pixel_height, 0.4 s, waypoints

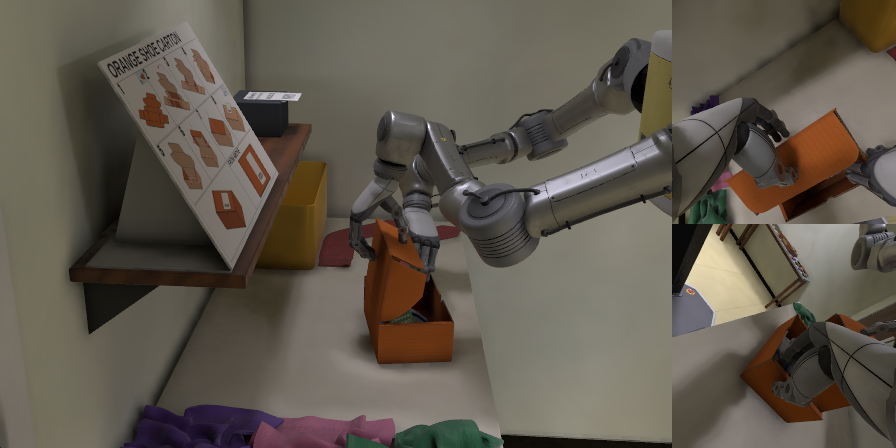R 182 722 1597, -23 96 -18, 22 -13 -97, 20, tips 16 32 133, 24 68 135, 6 68 135, -11 67 131. L 106 600 1487, 40 91 3, 91 -40 8, 50, tips 13 -18 134, 24 -84 135, 7 -85 135, -11 -85 131. Base. Camera 803, 0 35 94, 100 -1 0

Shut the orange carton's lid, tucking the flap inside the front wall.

R434260117499502499504t500499500i501503500m500502500r500503500 L385243201500500501498t500497500i500500500r500500500 B500500500
